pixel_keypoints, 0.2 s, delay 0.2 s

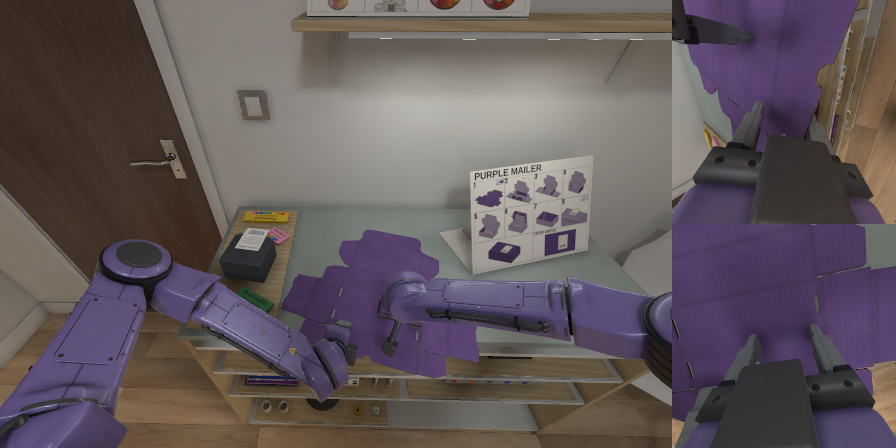R 156 233 690, 10 47 87, 96 18 -21, 71. L 15 276 665, 18 15 97, -21 97 -11, 56. Base. Head 14 41. Camera 1465, 0 -76 -65

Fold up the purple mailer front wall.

R566623503542631504580646501 L495687468503680476506649471 B500500500
